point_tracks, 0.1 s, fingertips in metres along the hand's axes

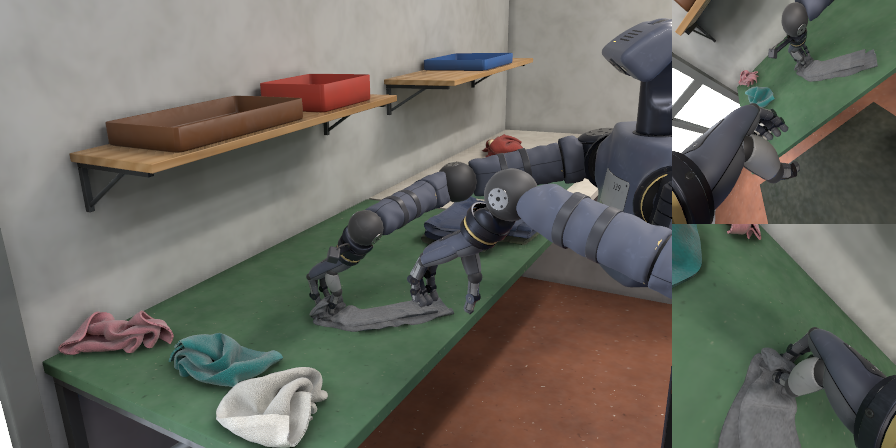R -21 187 1413, 8 95 30, -85 -10 52, 3, tips 17 35 124, 22 54 126, 9 53 126, -13 48 122, -28 49 109. L 183 122 1025, 5 95 32, 77 17 -62, 52, tips 15 -13 124, 21 -80 125, 4 -80 125, -13 -81 122, -27 -83 109. Base. Camera 647, -5 -95 -32
0: (321.1, 257.0, 1.376)
1: (330.1, 308.5, 1.406)
2: (321.2, 306.8, 1.419)
3 thumb: (0.017, 0.035, 0.124)
4 index: (0.022, 0.054, 0.126)
5 middle: (0.009, 0.053, 0.126)
6 ring: (-0.013, 0.048, 0.122)
7 little: (-0.028, 0.049, 0.109)
10: (449.3, 228.5, 0.986)
11: (468.9, 304.3, 1.003)
12: (429.6, 293.6, 1.047)
13 thumb: (0.015, -0.013, 0.124)
14 index: (0.021, -0.080, 0.125)
15 middle: (0.004, -0.080, 0.125)
16 ring: (-0.013, -0.081, 0.122)
17 little: (-0.027, -0.083, 0.109)
base: (0.000, 0.000, 0.000)

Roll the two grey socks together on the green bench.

0: (324.4, 256.1, 1.370)
1: (329.6, 307.3, 1.405)
2: (322.0, 305.3, 1.415)
3 thumb: (0.022, 0.078, 0.099)
4 index: (0.019, 0.027, 0.112)
5 middle: (0.005, 0.038, 0.118)
6 ring: (-0.013, 0.048, 0.121)
7 little: (-0.027, 0.049, 0.109)
10: (448.6, 228.9, 0.986)
11: (468.4, 304.8, 1.003)
12: (429.1, 294.0, 1.047)
13 thumb: (0.015, -0.014, 0.124)
15 middle: (0.004, -0.079, 0.125)
